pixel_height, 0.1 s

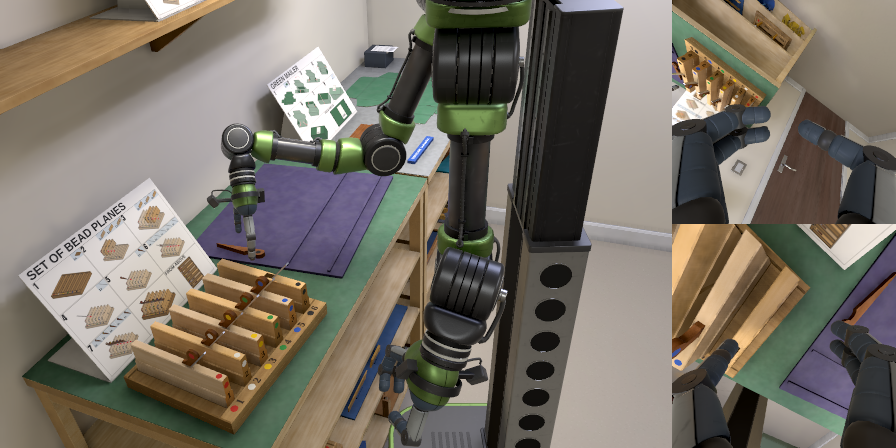R -277 807 1166, -11 99 -3, -30 0 95, 103, tips 0 -61 146, 12 58 147, -12 60 147. L 25 681 554, -44 85 30, 1 34 -94, 27, tips 0 23 129, 12 -21 130, -12 -21 130. Base. Camera 972, -4 55 83, 100 8 0

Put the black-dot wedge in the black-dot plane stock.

R244238154501509499480t500511500i500488500m500489500 L389403291500500500499t500500500i500501500m500500500 B500500500
